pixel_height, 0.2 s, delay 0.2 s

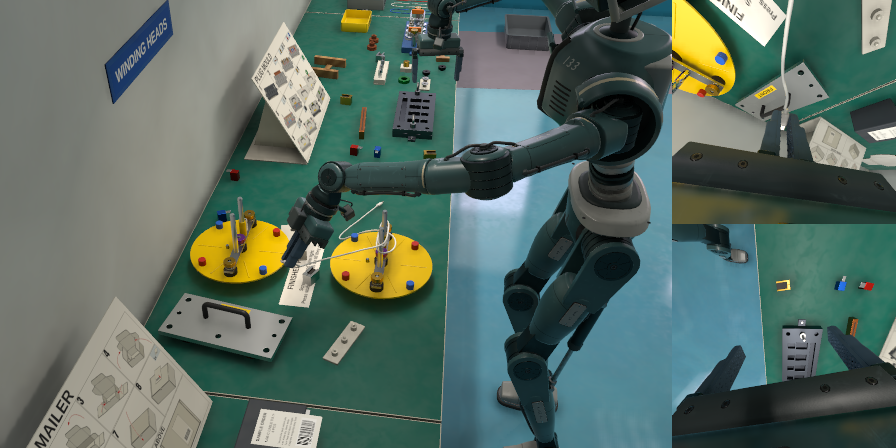R 283 895 1879, 0 100 -1, -100 0 -9, 110. L -98 959 1150, -48 86 -19, 36 -1 -93, 10. Base. Camera 1135, 0 60 80, 100 0 0

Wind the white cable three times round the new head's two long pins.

R435076241 L281220198500539497490 B500500500
